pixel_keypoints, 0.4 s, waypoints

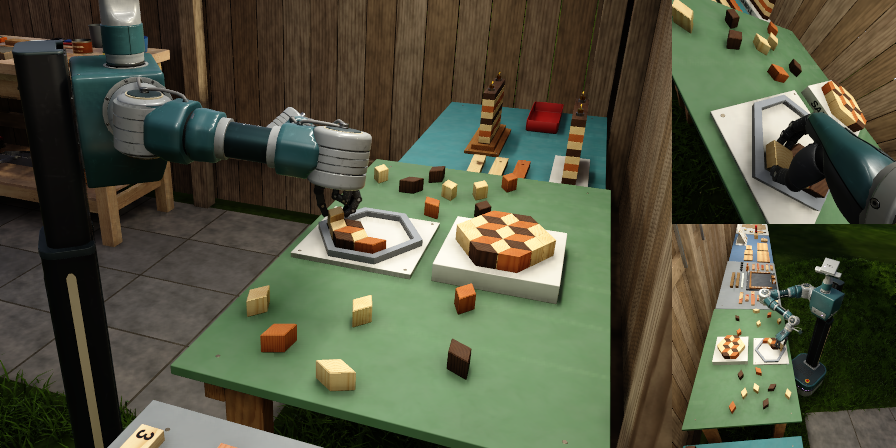R 0 -30 1495, -1 90 43, 99 -5 15, 30, tips 15 23 124, 24 68 125, 7 69 125, -10 43 56, -22 42 51. Base. Camera 650, 1 -91 -41

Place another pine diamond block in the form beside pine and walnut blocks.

R499411505490487505506486503t500512498i499494498m500495498r500499501l500500500 B500500500
